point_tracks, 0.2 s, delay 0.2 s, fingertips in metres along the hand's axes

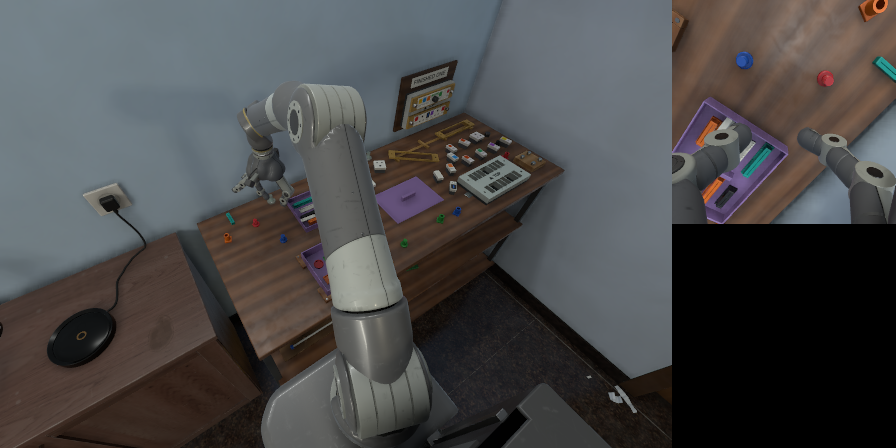R -211 -91 1004, -3 63 77, -91 -33 24, 43, tips 0 -43 177, 30 121 160, 0 23 178, -30 125 157. Base. Camera 844, 0 -64 -76
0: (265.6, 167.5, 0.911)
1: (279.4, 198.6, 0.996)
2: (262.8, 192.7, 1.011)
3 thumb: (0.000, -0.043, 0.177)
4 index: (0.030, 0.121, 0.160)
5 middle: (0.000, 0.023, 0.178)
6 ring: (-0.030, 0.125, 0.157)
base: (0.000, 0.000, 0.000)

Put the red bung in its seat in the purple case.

0: (255.7, 169.1, 0.913)
1: (267.8, 198.6, 1.002)
2: (255.7, 195.7, 1.009)
3 thumb: (0.000, -0.024, 0.176)
4 index: (0.030, 0.124, 0.157)
5 middle: (0.000, 0.021, 0.178)
6 ring: (-0.030, 0.124, 0.158)
